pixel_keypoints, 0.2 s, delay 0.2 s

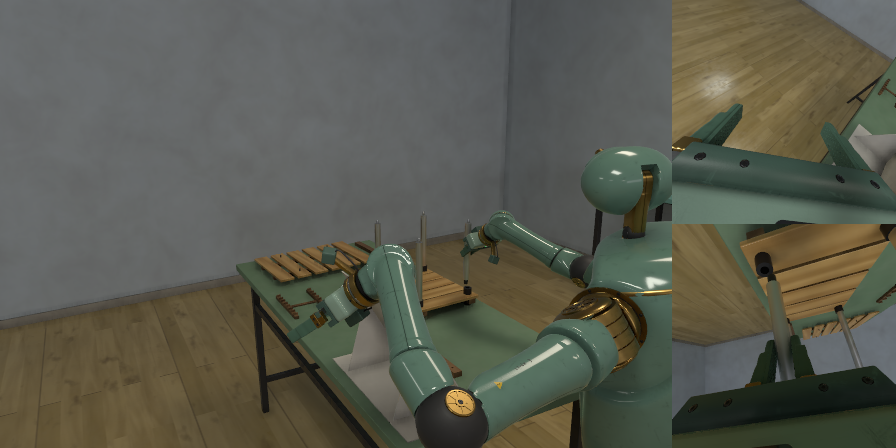R 444 95 1905, -31 44 84, -90 14 -40, 21. L -45 185 1064, -66 51 54, 49 -25 84, 110. Base. Camera 828, -4 -96 -28

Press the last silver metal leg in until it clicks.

R649521504634543503628545505 L519602500
